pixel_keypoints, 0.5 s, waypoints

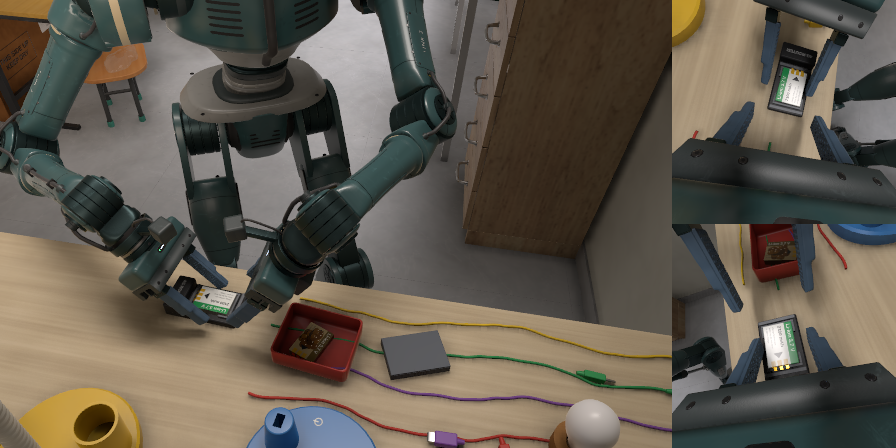R -187 110 806, 65 65 39, -26 67 -69, 58. L -127 101 779, -57 50 66, 21 -68 70, 76. Base. Camera 676, 1 -71 -70

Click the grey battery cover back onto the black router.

R253491488335537497303608481 L564549470501572456498656450
